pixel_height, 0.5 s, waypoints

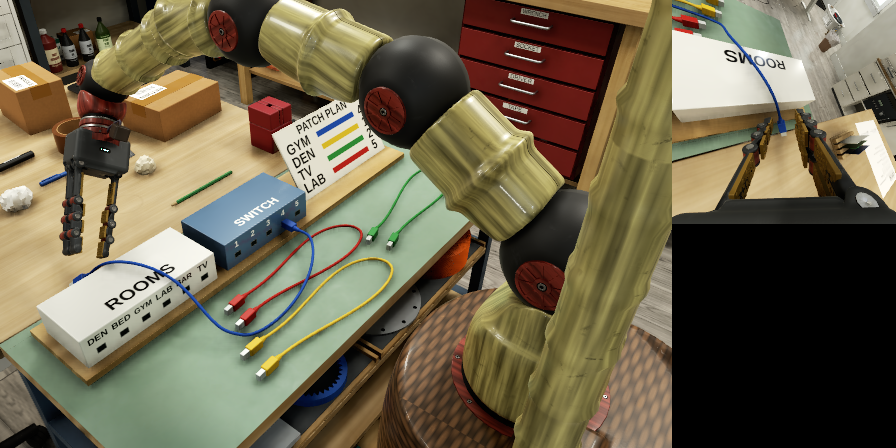R -391 584 721, 0 65 -76, -68 -56 -47, 36. Base. Camera 670, 0 60 80, 100 0 0

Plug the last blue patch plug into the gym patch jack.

R084271050511493482500 B500500500
